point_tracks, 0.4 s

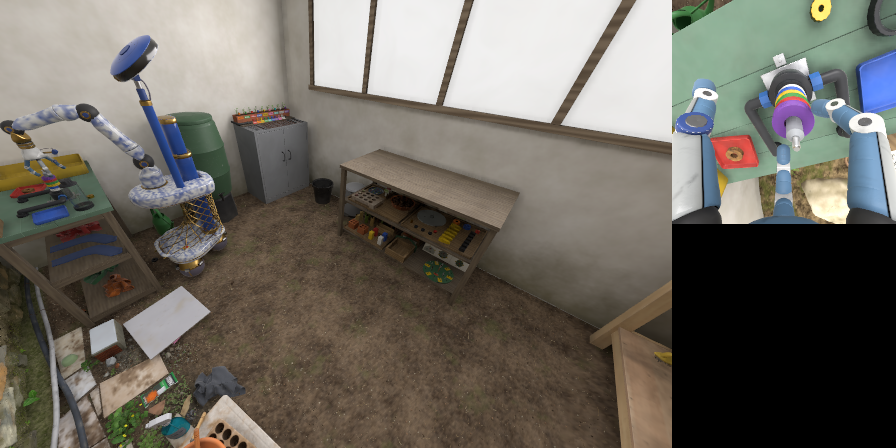R -1695 -301 1319, -5 79 61, -6 60 -79, 98, tips 0 -86 146, 36 21 147, -37 21 147. Base. Camera 1591, 4 -80 -60
0: (31.2, 151.8, 1.246)
1: (57.5, 167.8, 1.365)
2: (35.8, 176.3, 1.272)
3: (0.000, -0.086, 0.146)
4: (0.036, 0.021, 0.147)
5: (-0.037, 0.021, 0.147)
base: (0.000, 0.000, 0.000)

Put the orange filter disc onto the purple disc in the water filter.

0: (26.9, 139.3, 1.215)
1: (58.0, 155.5, 1.352)
2: (27.0, 166.3, 1.224)
3: (0.000, -0.083, 0.147)
4: (0.071, 0.041, 0.146)
5: (-0.071, 0.041, 0.147)
